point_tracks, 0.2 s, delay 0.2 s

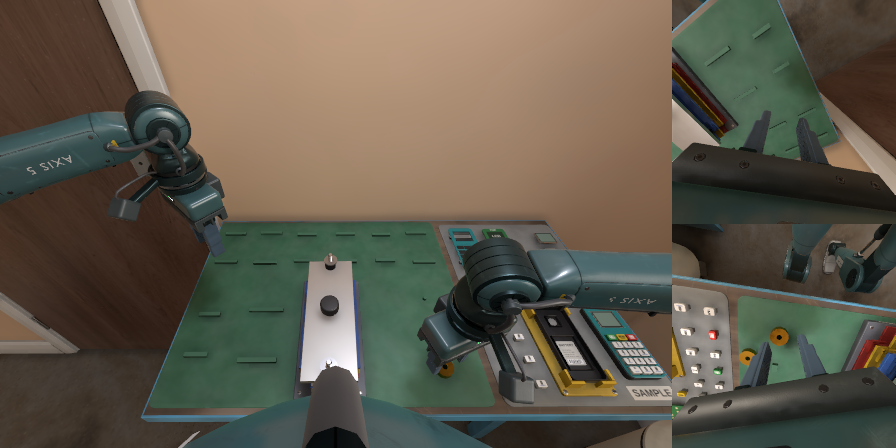R 169 205 442, 0 73 68, -93 25 -27, 37. L -216 30 492, 0 73 68, -74 -46 49, 37. Base. Head 0 43. Camera 504, 0 -73 -68
0: (471.0, 317.2, 0.360)
1: (461.2, 350.6, 0.449)
2: (430.2, 364.7, 0.434)
10: (183.2, 182.2, 0.410)
11: (199.8, 232.5, 0.506)
12: (217.3, 249.0, 0.478)
base: (0.000, 0.000, 0.000)
head: (-0.001, 0.751)

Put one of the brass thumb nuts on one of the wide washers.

0: (474.7, 317.8, 0.365)
1: (464.4, 350.4, 0.455)
2: (434.2, 365.0, 0.439)
10: (183.2, 182.3, 0.411)
11: (199.7, 232.5, 0.507)
12: (217.2, 249.0, 0.479)
